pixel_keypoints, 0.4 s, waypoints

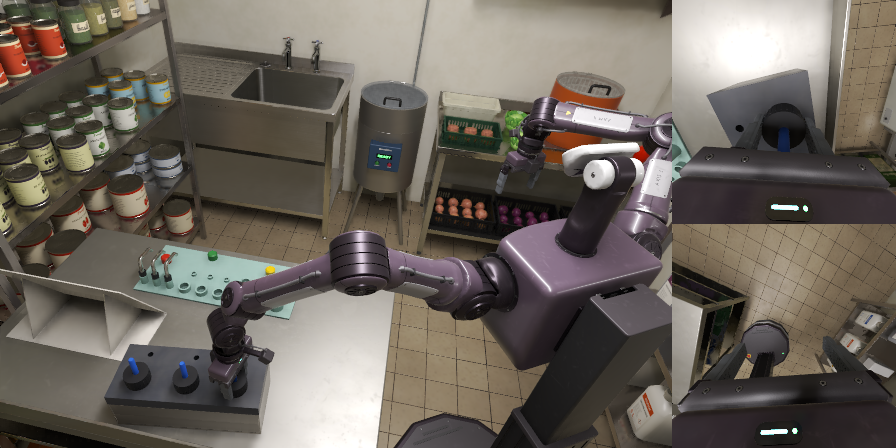R 567 -118 1395, -6 78 63, 94 -16 29, 110. L -236 373 1034, -5 78 63, -35 57 -74, 55. Base. Camera 1109, 6 -77 -63

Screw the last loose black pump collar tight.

R689394500 L393690501390752504408717497 B500500500
